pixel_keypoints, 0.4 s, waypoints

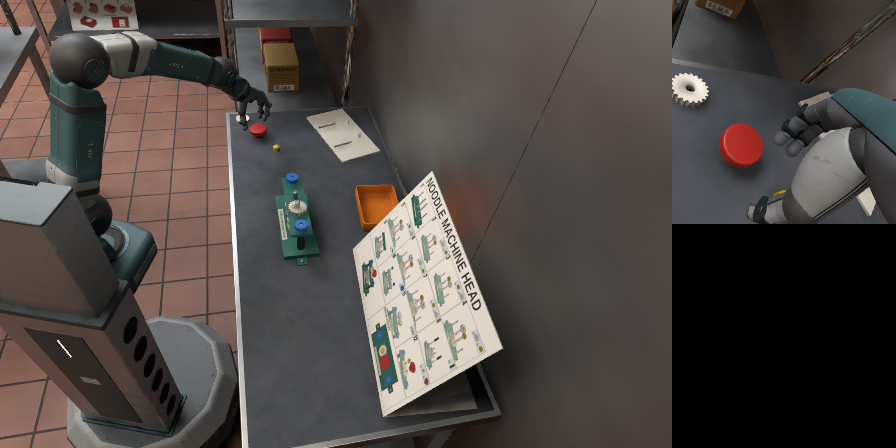R -248 -311 1339, -7 68 73, 60 -55 58, 55, tips 15 12 125, 24 82 125, 6 82 125. Base. Camera 883, 7 -68 -73

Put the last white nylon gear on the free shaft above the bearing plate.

R403274580400334575413317576t500500500i500500500m500500500 B500500500
